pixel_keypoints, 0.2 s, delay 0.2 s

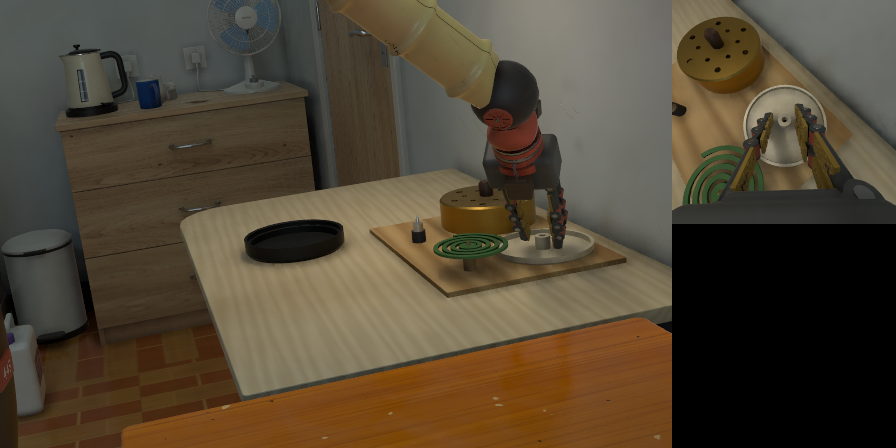R 294 6 1287, 33 58 74, 91 1 -41, 35. Camera 417, -11 -96 -26

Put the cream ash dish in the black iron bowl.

R688427500695504495709504506
